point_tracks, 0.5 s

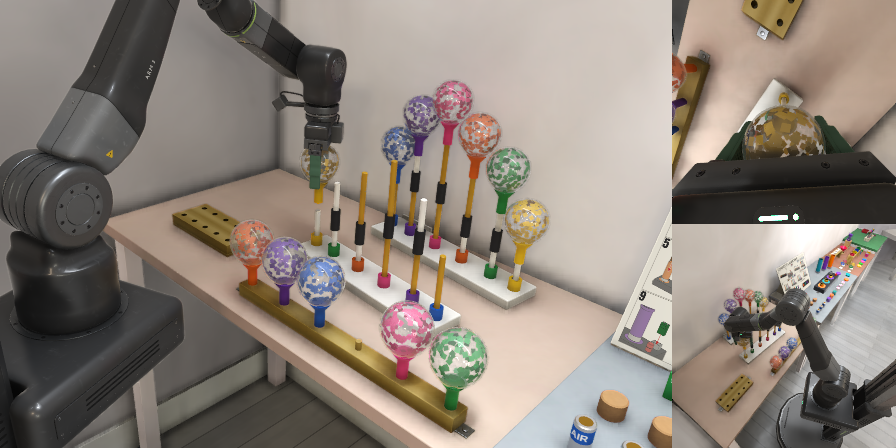R -35 -101 1312, -5 90 42, 16 -41 90, 81. Base. Camera 661, 4 -90 -43
0: (320.2, 118.0, 1.261)
1: (313.5, 182.9, 1.266)
2: (322.2, 166.2, 1.357)
base: (0.000, 0.000, 0.000)

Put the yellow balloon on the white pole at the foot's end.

0: (319.6, 128.6, 1.270)
1: (313.2, 192.8, 1.277)
2: (321.6, 175.9, 1.365)
